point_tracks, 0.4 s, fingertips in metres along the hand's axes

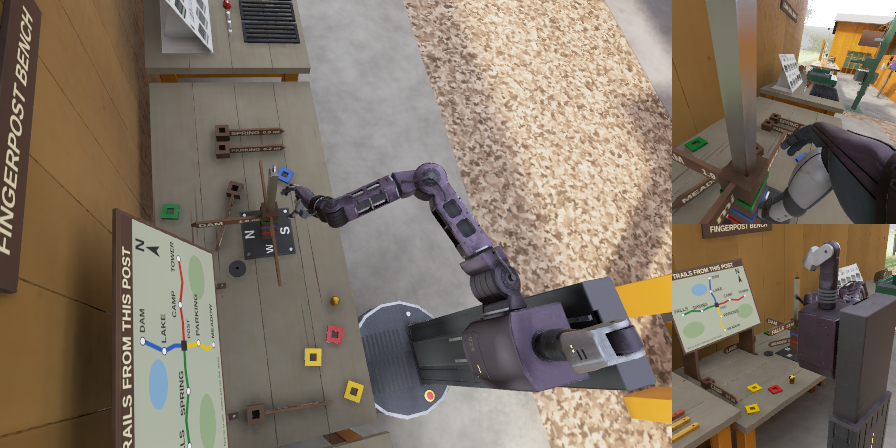R -149 -60 1148, -69 35 63, -20 -93 30, 66, tips 12 0 104, 20 79 105, 5 78 105, -9 34 55, -18 33 50. Base. Camera 1303, 20 -36 -91
0: (311.9, 187.6, 1.072)
1: (288.6, 216.6, 1.135)
2: (284.1, 190.8, 1.161)
3 thumb: (0.012, 0.000, 0.104)
4 index: (0.020, 0.079, 0.105)
5 middle: (0.005, 0.078, 0.105)
6 ring: (-0.009, 0.034, 0.055)
7 little: (-0.018, 0.033, 0.050)
base: (0.000, 0.000, 0.000)

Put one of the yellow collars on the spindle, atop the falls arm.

0: (318.1, 201.5, 1.051)
1: (299.9, 233.7, 1.118)
2: (289.3, 208.4, 1.139)
6 ring: (-0.009, 0.033, 0.055)
7 little: (-0.018, 0.033, 0.049)
